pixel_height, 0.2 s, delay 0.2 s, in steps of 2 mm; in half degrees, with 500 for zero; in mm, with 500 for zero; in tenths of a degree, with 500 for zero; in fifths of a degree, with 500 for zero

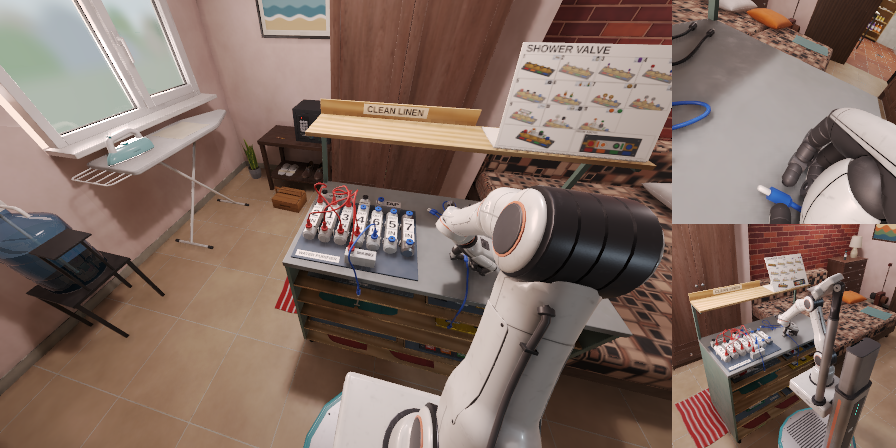R 488 678 516, 5 97 24, 98 -1 -20, 10, tips 24 44 154, 25 90 157, 9 61 106, -14 57 94, -30 56 84. Base. Head 14 43. Camera 1541, 0 69 73, 100 0 0

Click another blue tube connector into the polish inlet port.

R464261428500500500499t500500500i500500500m500500500r500500500l500500500 B500500500
